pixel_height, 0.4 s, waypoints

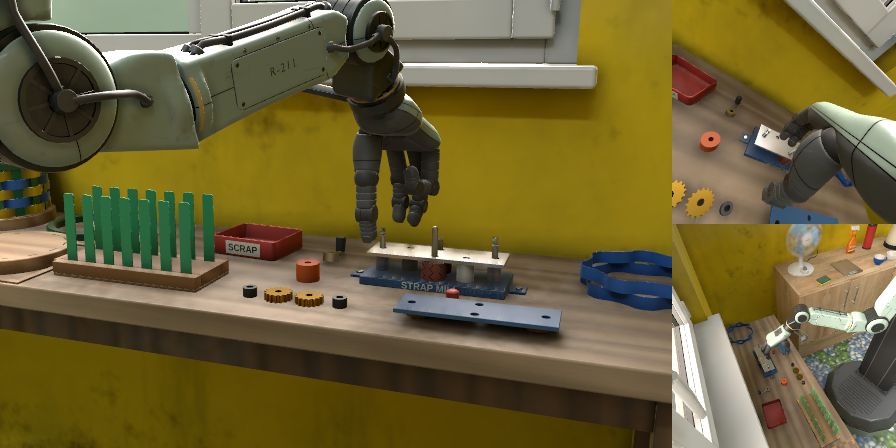R 67 206 900, 1 100 2, 53 -2 85, 79, tips 20 4 149, 30 103 150, 8 102 150, -13 48 80. Camera 304, 0 23 97, 100 0 0

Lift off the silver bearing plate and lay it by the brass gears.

R447217091501479500489t500509500i500495500m500496500r500500500
